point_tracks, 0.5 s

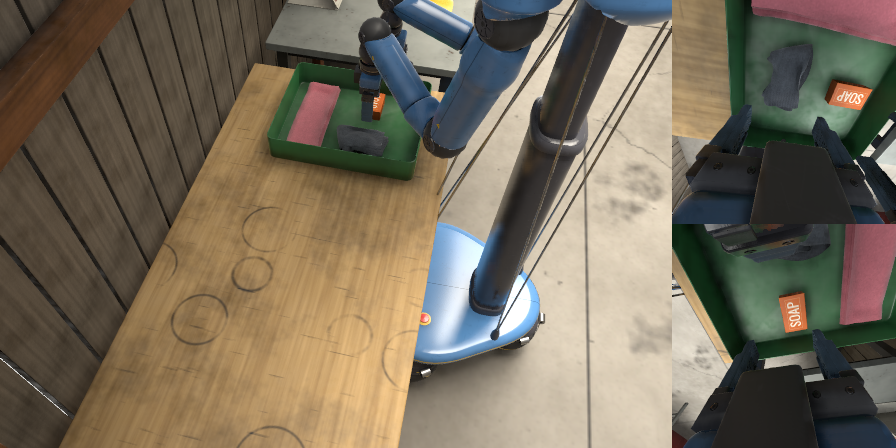R 139 -440 1635, -1 60 80, -97 -20 13, 78. L 94 -321 1548, 0 59 81, 23 -79 57, 88. Base. Camera 1222, 0 -59 -81
0: (387.6, 31.9, 1.539)
1: (401.1, 71.1, 1.629)
2: (367.1, 65.6, 1.642)
10: (371.9, 67.8, 1.451)
11: (373.7, 90.6, 1.579)
12: (365.7, 117.5, 1.517)
base: (0.000, 0.000, 0.000)

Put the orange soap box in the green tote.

done
